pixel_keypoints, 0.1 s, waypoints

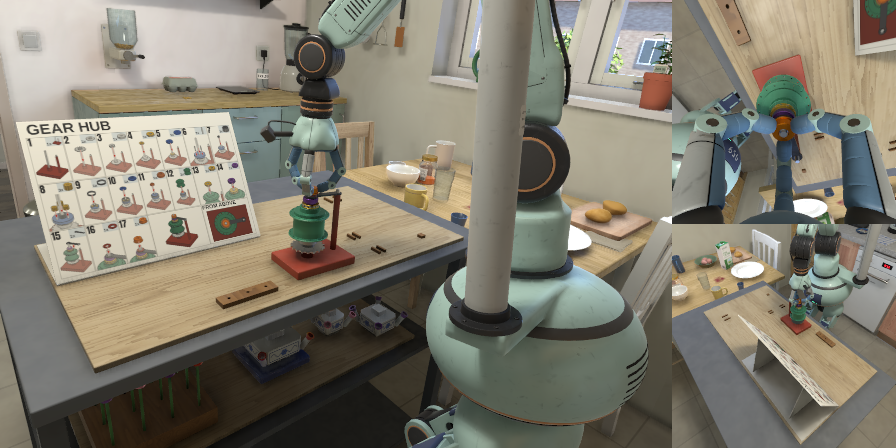R -49 -63 900, -8 92 39, 16 -37 91, 20, tips 0 -18 132, 15 8 132, -16 10 132. Base. Camera 466, 8 -92 -39

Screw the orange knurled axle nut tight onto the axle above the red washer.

R478360499471453507477447491t500506496i489496493m513492491 B500500500
